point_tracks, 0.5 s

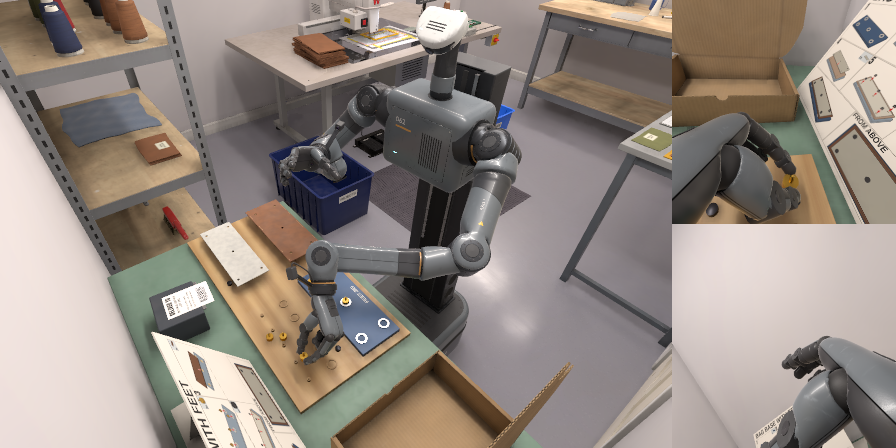R -53 -120 931, 32 59 -74, -89 -8 -45, 96, tips 17 -13 122, 29 106 123, 6 107 125, -18 107 121. L -65 291 894, -51 83 22, -69 -55 46, 4, tips 16 -31 124, 25 -59 125, 6 -44 66, -13 -41 58. Base. Camera 884, -1 -75 -66
0: (299.2, 148.1, 1.019)
1: (334.5, 174.8, 0.957)
2: (288.9, 168.0, 0.905)
3: (0.017, -0.013, 0.122)
4: (0.029, 0.106, 0.123)
5: (0.006, 0.107, 0.125)
6: (-0.018, 0.107, 0.121)
10: (333.0, 311.1, 0.867)
11: (302.1, 349.2, 0.899)
12: (309.4, 356.9, 0.888)
13: (0.016, -0.031, 0.124)
14: (0.025, -0.059, 0.125)
15: (0.006, -0.044, 0.066)
16: (-0.013, -0.041, 0.058)
base: (0.000, 0.000, 0.000)

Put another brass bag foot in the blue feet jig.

0: (299.4, 148.1, 1.019)
1: (334.7, 174.8, 0.957)
2: (289.1, 168.0, 0.905)
10: (382.9, 291.3, 0.906)
11: (350.3, 325.3, 0.947)
12: (355.4, 331.7, 0.936)
13: (0.019, -0.043, 0.121)
14: (0.024, -0.047, 0.121)
15: (0.006, -0.045, 0.064)
16: (-0.013, -0.043, 0.057)
